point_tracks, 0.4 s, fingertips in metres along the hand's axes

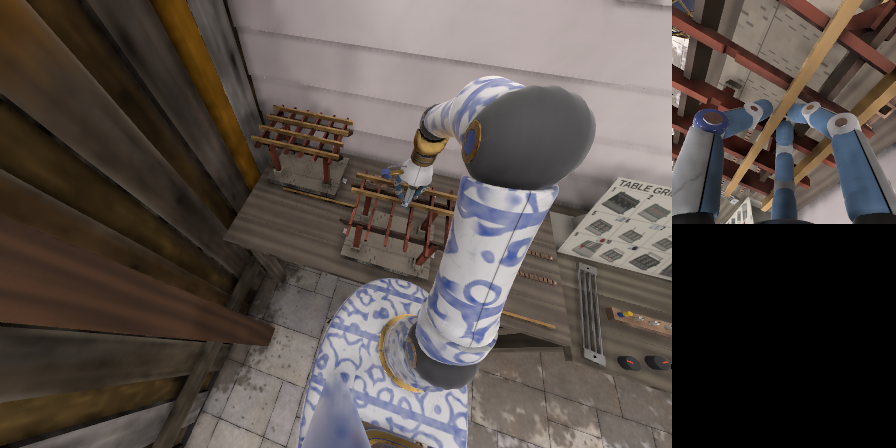R 214 -77 710, -4 59 81, 30 -76 57, 15, tips 0 -21 147, 11 7 147, -10 7 147. Base. Camera 825, 0 -49 -87
0: (417.1, 167.7, 0.613)
1: (403.5, 202.1, 0.700)
2: (404.9, 194.3, 0.720)
3 thumb: (0.000, -0.021, 0.147)
4 index: (0.011, 0.007, 0.147)
5 middle: (-0.010, 0.007, 0.147)
base: (0.000, 0.000, 0.000)

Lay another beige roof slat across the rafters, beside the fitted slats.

0: (417.6, 166.4, 0.609)
1: (403.7, 202.1, 0.693)
2: (405.5, 192.5, 0.718)
3 thumb: (0.000, -0.020, 0.146)
4 index: (0.016, 0.010, 0.147)
5 middle: (-0.016, 0.010, 0.147)
